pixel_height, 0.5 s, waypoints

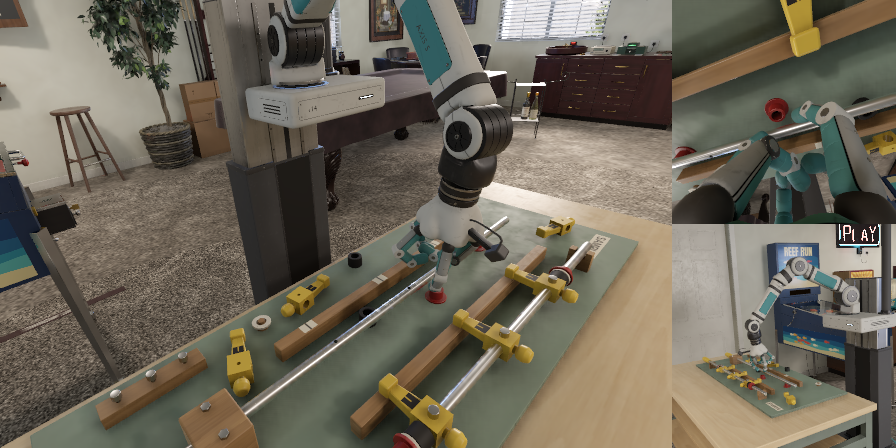R 150 381 519, -13 99 11, -85 -17 50, 39, tips 0 28 100, 27 -9 147, 16 22 108, -16 22 108, -27 -9 147. Base. Camera 452, -3 47 88, 100 6 0

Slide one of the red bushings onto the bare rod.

R438274066498514502499t500500500i499500499m500500500r500500500l500500500 B500500500
